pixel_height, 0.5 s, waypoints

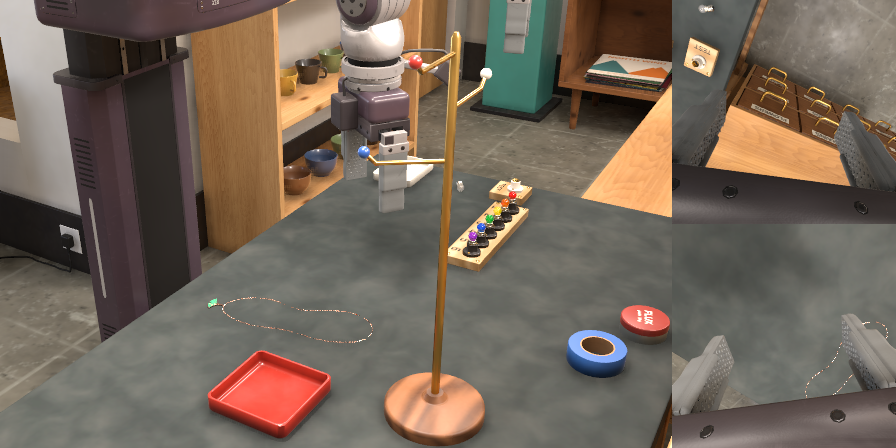R 41 411 914, 1 100 -1, 38 -1 -93, 94. L 272 324 1263, -1 100 -1, 26 1 97, 94. Camera 526, 0 45 89, 100 1 0

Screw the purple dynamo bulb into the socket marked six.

R286176130500426502500 L516035202500500500500
